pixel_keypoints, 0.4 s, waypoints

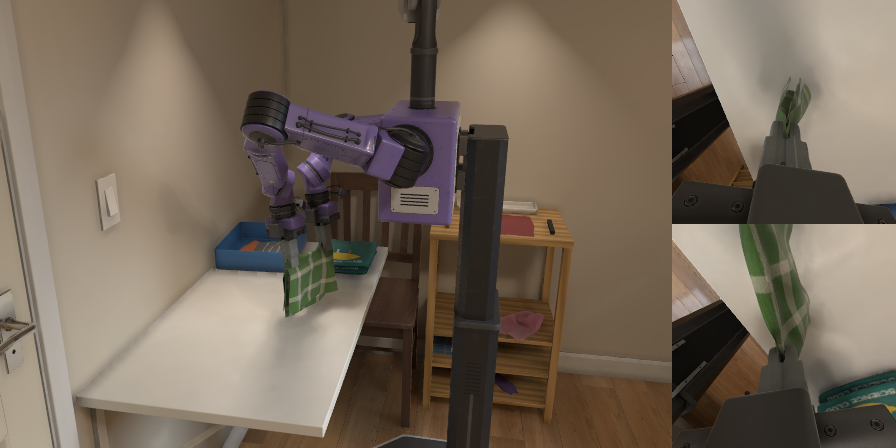R -29 62 1693, 15 97 21, -79 -1 61, 4. L -114 98 1577, 14 97 21, -79 -2 61, 5. Base. Camera 1526, 0 -95 -31

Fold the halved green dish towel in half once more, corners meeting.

R487471500503531502492533501 L466493489475560487480560493 B500500500
